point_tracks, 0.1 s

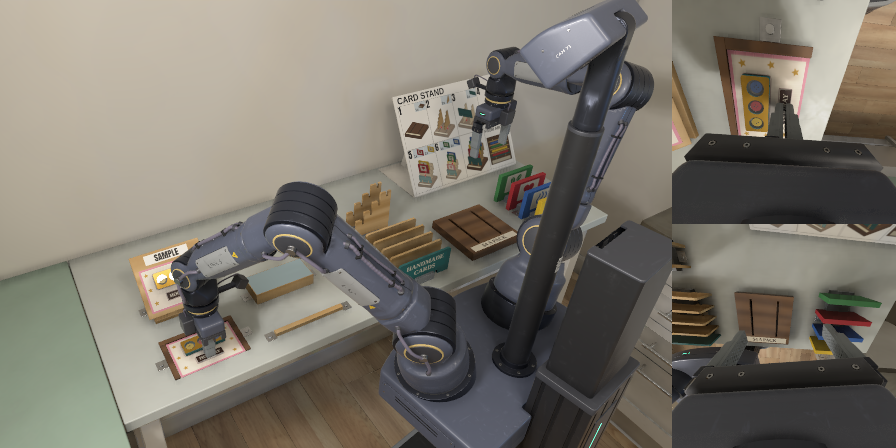R 401 -205 1489, -2 81 59, 76 -37 54, 110. L -264 260 1179, -2 81 59, 52 51 -68, 2. Base. Camera 932, 2 -81 -59
0: (496.3, 102.2, 1.418)
1: (472.2, 152.4, 1.454)
2: (502.6, 137.7, 1.524)
10: (201.3, 306.6, 1.109)
11: (210.2, 351.7, 1.172)
12: (206.2, 344.6, 1.187)
base: (0.000, 0.000, 0.000)

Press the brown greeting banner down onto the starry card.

0: (496.6, 102.0, 1.418)
1: (472.4, 152.2, 1.454)
2: (502.8, 137.6, 1.523)
10: (199.3, 293.8, 1.087)
11: (211.9, 346.8, 1.137)
12: (200.6, 326.8, 1.179)
